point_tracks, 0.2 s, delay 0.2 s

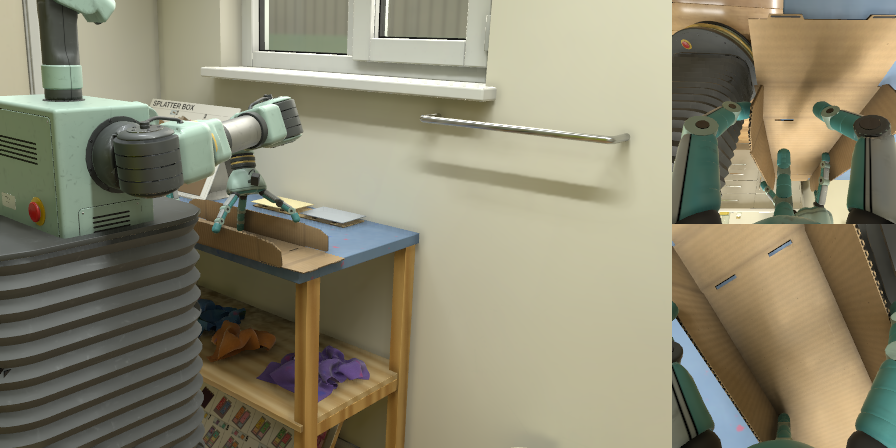R -199 18 1667, 13 99 -1, -98 13 15, 142, tips 0 -109 127, 95 56 129, -96 56 128. L -439 -36 1787, 24 97 4, 18 -8 98, 74, tips 0 45 147, 38 -23 147, -39 -23 147. Base. Camera 483, 2 -97 -26
0: (244.5, 180.4, 1.668)
1: (284.3, 226.0, 1.655)
2: (218.5, 234.9, 1.678)
3: (0.000, -0.109, 0.127)
4: (0.095, 0.056, 0.129)
5: (-0.096, 0.056, 0.128)
10: (150.4, 163.0, 1.783)
11: (169.8, 207.8, 1.834)
12: (154.3, 210.0, 1.741)
13: (0.000, 0.045, 0.147)
14: (0.038, -0.023, 0.147)
15: (-0.039, -0.023, 0.147)
base: (0.000, 0.000, 0.000)

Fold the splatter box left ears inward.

0: (246.6, 184.2, 1.670)
1: (284.0, 231.5, 1.655)
2: (218.0, 237.4, 1.680)
3: (0.000, -0.107, 0.127)
4: (0.096, 0.056, 0.128)
5: (-0.097, 0.056, 0.127)
10: (181.4, 162.4, 1.788)
11: (199.9, 207.0, 1.839)
12: (186.1, 209.2, 1.747)
14: (0.039, -0.023, 0.146)
15: (-0.039, -0.022, 0.147)
